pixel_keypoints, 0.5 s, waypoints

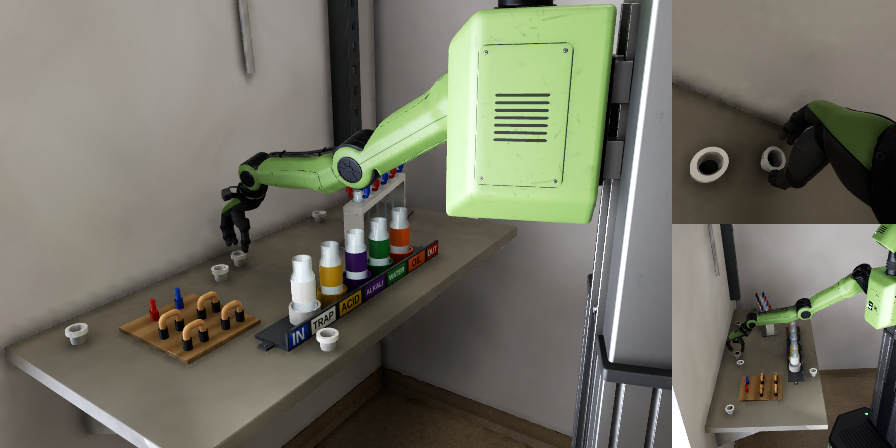R -235 47 1437, 4 94 33, -60 -24 76, 48, tips 15 15 124, 24 79 125, 7 79 125, -10 40 66. Base. Camera 1344, -4 -94 -33

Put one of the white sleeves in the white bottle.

R398471506409546508396537503t500500500i500499500m500499500r499500500 B500500500
